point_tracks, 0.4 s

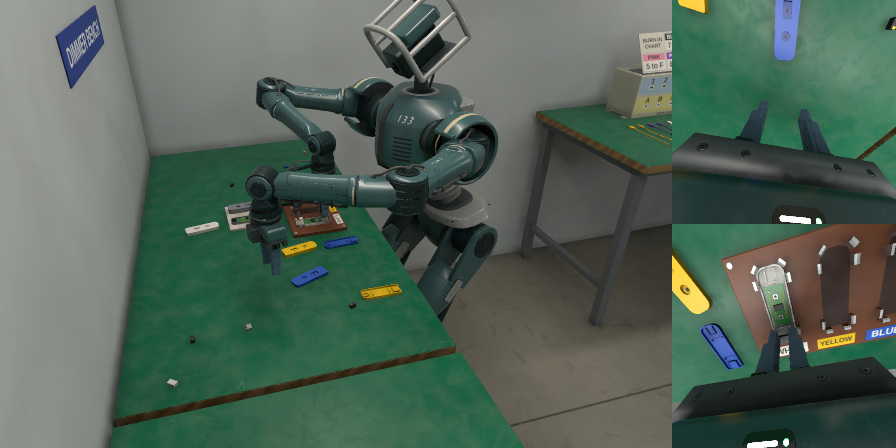R -35 -39 1491, 1 87 50, -25 -48 84, 13. L -150 93 1178, 2 86 50, 48 43 -76, 43. Base. Camera 1560, -2 -86 -50
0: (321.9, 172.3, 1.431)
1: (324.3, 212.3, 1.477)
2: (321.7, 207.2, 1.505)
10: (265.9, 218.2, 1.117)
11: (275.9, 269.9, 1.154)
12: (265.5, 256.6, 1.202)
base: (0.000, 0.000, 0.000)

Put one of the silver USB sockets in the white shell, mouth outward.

0: (321.8, 174.4, 1.435)
1: (324.0, 213.8, 1.483)
2: (321.8, 209.5, 1.506)
10: (265.9, 218.3, 1.117)
11: (275.9, 270.0, 1.154)
12: (265.5, 256.7, 1.202)
